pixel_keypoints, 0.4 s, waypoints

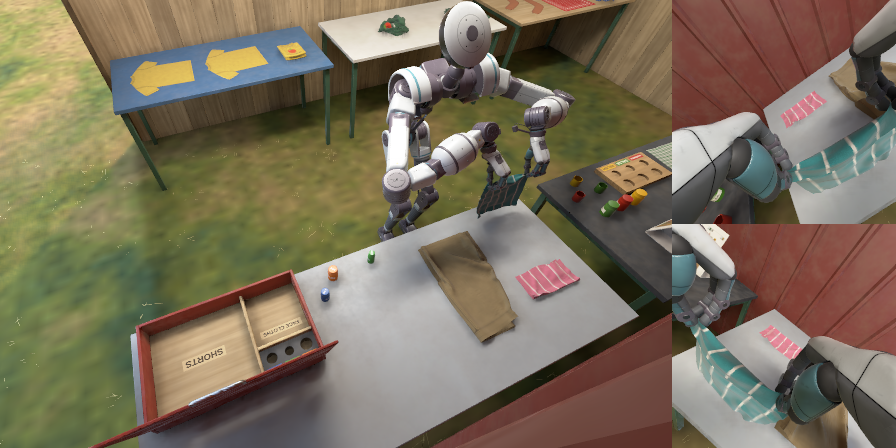R 703 -180 1578, 0 62 78, 55 66 -52, 0, tips 22 52 151, 30 70 154, 6 66 152. L 898 -242 1628, 0 62 78, -36 -73 58, 0, tips 22 -51 151, 30 -70 154, 6 -70 152. Base. Camera 1369, 0 -62 -78

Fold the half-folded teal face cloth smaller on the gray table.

R662409503651436503654440503t502511496i499490496m500499500 L702391501689419501692423501t501491497i500508497m500500500 B500500500
